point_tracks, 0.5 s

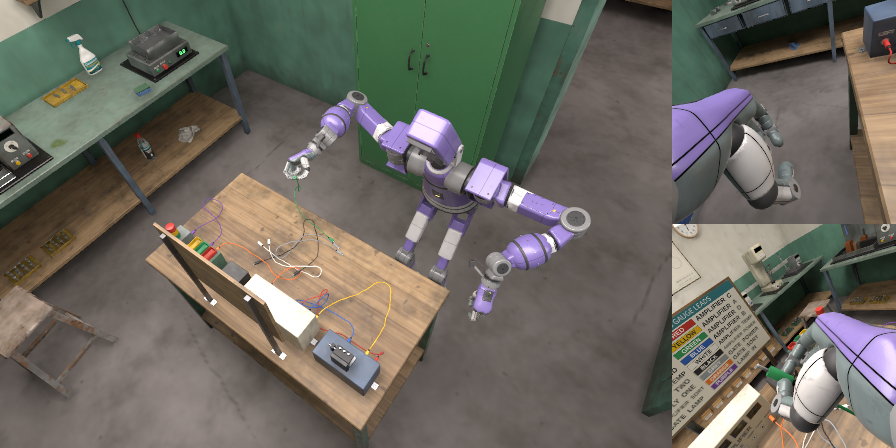R -161 -170 1633, -9 99 -14, -99 -7 14, 0, tips 18 36 105, 19 56 107, 7 45 63, -11 43 56. L 500 324 1552, -16 53 83, 21 -80 56, 11, tips 17 -28 106, 18 -66 108, 7 -43 74, -10 -40 66. Base. Camera 2427, -8 -58 -81
0: (297.3, 150.6, 1.649)
1: (296.6, 180.1, 1.631)
2: (291.6, 179.8, 1.634)
3: (0.018, 0.036, 0.105)
4: (0.019, 0.056, 0.107)
5: (0.007, 0.045, 0.063)
6: (-0.011, 0.043, 0.056)
10: (483.2, 297.3, 1.452)
11: (468.6, 305.8, 1.561)
12: (468.4, 313.5, 1.543)
13: (0.017, -0.028, 0.106)
14: (0.018, -0.066, 0.108)
15: (0.007, -0.043, 0.074)
16: (-0.010, -0.040, 0.066)
base: (0.000, 0.000, 0.000)

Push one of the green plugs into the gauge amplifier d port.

0: (300.0, 136.1, 1.579)
1: (290.5, 162.3, 1.532)
2: (285.7, 161.2, 1.537)
3: (0.021, 0.054, 0.095)
4: (0.023, 0.038, 0.094)
10: (483.2, 297.3, 1.452)
11: (468.6, 305.8, 1.561)
12: (468.4, 313.6, 1.543)
13: (0.017, -0.028, 0.107)
15: (0.007, -0.044, 0.073)
